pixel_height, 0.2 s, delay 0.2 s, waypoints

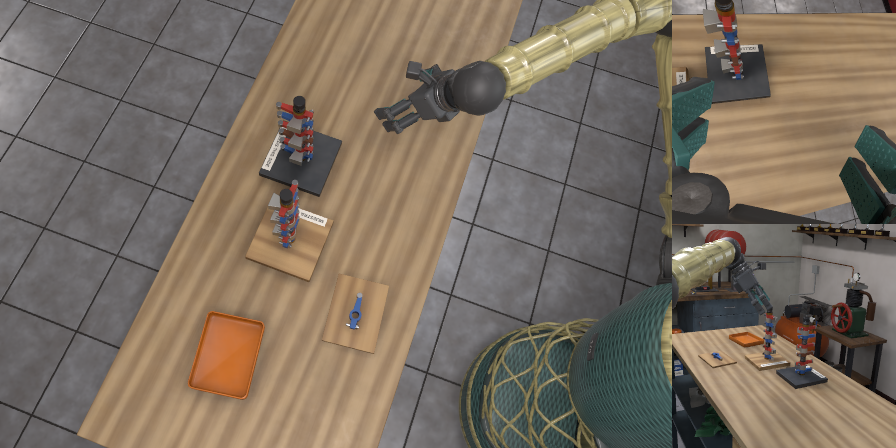R 174 1034 673, -41 81 41, 70 -1 72, 112. Camera 1364, 4 93 37, 100 -4 0

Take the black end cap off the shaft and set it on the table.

R361098343515476521500
